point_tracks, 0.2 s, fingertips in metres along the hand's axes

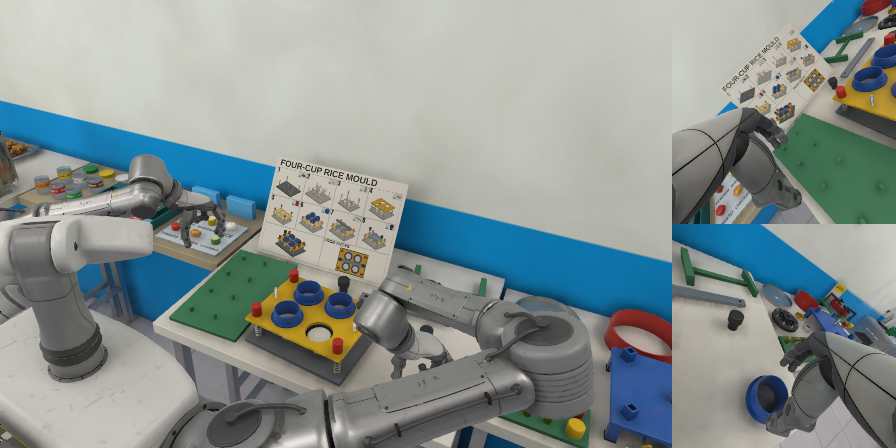R 170 319 1050, -2 85 53, 94 -16 30, 75, tips 11 5 134, 26 96 135, 7 96 135, -11 43 71. L -339 34 1285, -2 85 52, -72 35 -60, 71, tips 12 -7 134, 26 -94 136, 7 -94 135, -10 -44 71. Base. Camera 893, 3 -85 -52
0: (422.4, 332.4, 0.987)
1: (395.3, 380.0, 1.036)
2: (435.7, 368.9, 1.064)
3 thumb: (0.011, 0.005, 0.134)
4 index: (0.026, 0.096, 0.135)
5 middle: (0.007, 0.096, 0.135)
6 ring: (-0.011, 0.043, 0.071)
10: (197.4, 194.9, 1.222)
11: (187.4, 242.7, 1.257)
12: (218.2, 229.8, 1.312)
13 thumb: (0.012, -0.007, 0.134)
14 index: (0.026, -0.094, 0.136)
15 middle: (0.007, -0.094, 0.135)
16 ring: (-0.010, -0.044, 0.071)
base: (0.000, 0.000, 0.000)

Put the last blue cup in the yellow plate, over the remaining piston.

0: (421.3, 337.0, 0.993)
1: (394.6, 384.0, 1.042)
2: (434.5, 373.0, 1.070)
3 thumb: (0.011, 0.006, 0.134)
4 index: (0.026, 0.095, 0.135)
10: (197.3, 194.9, 1.222)
11: (187.3, 242.7, 1.257)
12: (218.2, 229.8, 1.312)
13 thumb: (0.011, -0.008, 0.134)
14 index: (0.025, -0.094, 0.136)
15 middle: (0.007, -0.095, 0.135)
